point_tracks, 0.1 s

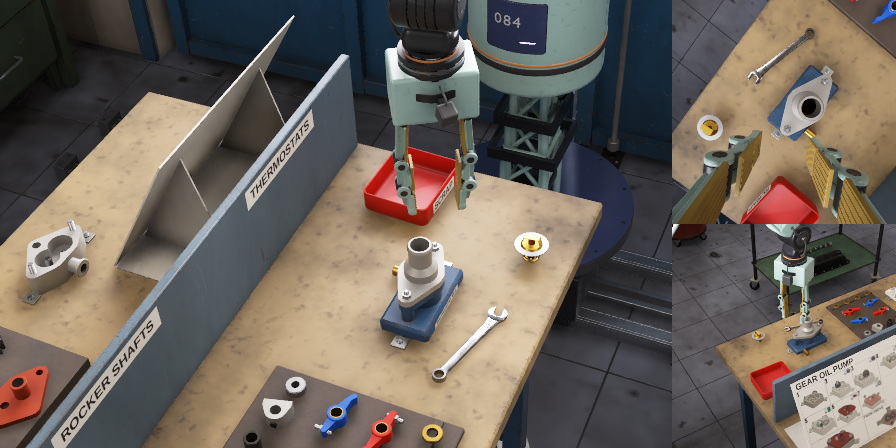R 148 -46 1660, 9 73 68, -99 11 1, 60. Camera 1296, -9 -72 -68
0: (432.6, 128.9, 1.578)
1: (461.8, 189.2, 1.660)
2: (407.9, 195.3, 1.661)

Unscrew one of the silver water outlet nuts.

0: (430.8, 149.9, 1.598)
1: (447.2, 210.0, 1.680)
2: (419.0, 213.0, 1.680)
